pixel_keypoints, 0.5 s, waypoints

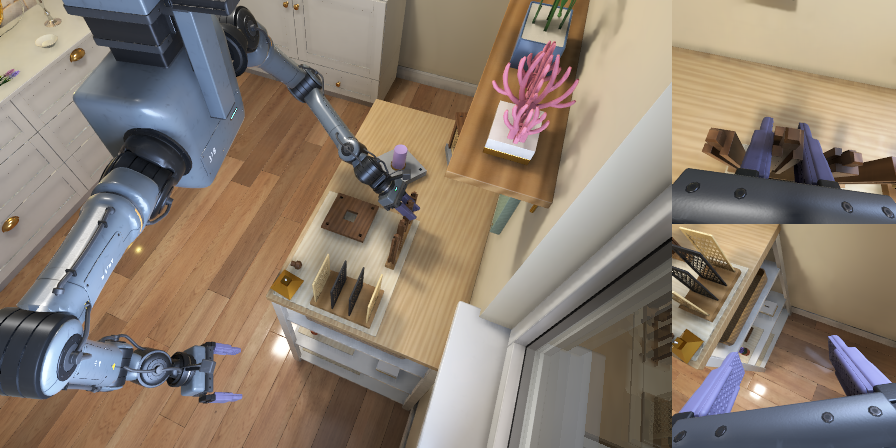R -238 350 947, 64 32 70, 15 84 -53, 94. L 246 -38 1297, 72 59 37, -40 78 -48, 26. Base. Camera 2045, -2 -54 -84

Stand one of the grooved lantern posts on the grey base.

R352716500 L574423466601455480600448472 B500500500
